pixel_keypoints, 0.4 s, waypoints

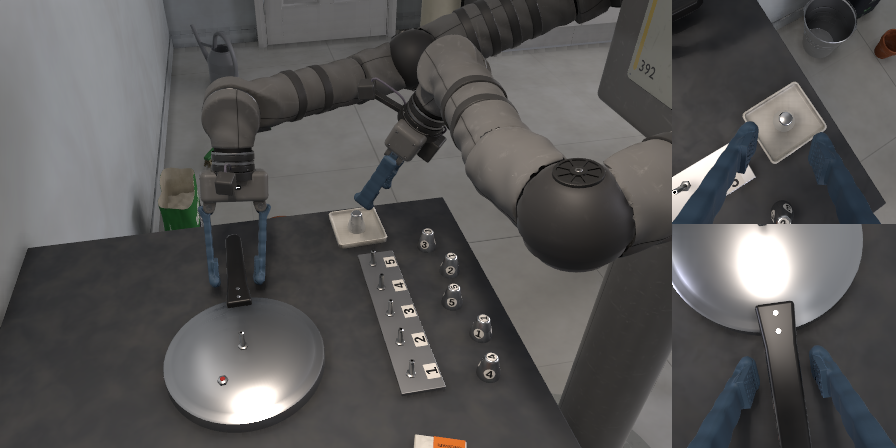R -154 78 931, 0 98 21, -98 4 -21, 50. L 64 -59 980, -37 57 73, 50 -54 68, 50. Camera 666, -2 -78 -62

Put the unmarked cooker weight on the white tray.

R396381482425497483372500481 L575363492551421496530457488
